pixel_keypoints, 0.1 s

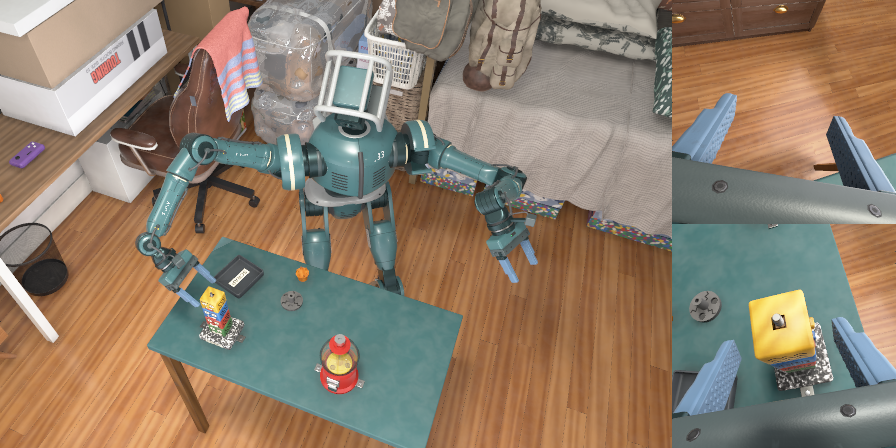R -385 194 1591, 64 67 38, -38 70 -60, 78. L 498 119 1462, 48 86 18, -73 51 -46, 78. Base. Camera 1553, 0 -66 -76

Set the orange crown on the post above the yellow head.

R336559500376579500358618500 B500500498
